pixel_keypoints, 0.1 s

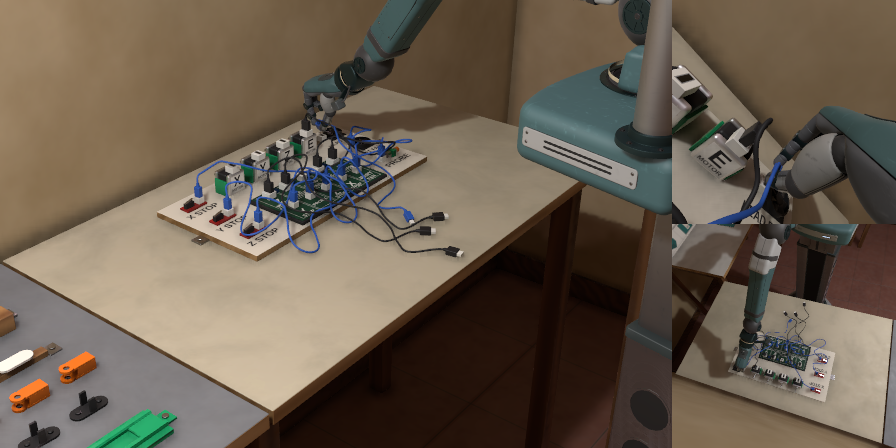R -36 -209 2031, -6 70 71, -74 -51 44, 2, tips 15 34 125, 16 57 125, 6 45 66. Base. Camera 867, -1 -87 -49

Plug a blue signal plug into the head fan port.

R486278501485351502479346500t501507498i501494498m500500499 B500500500
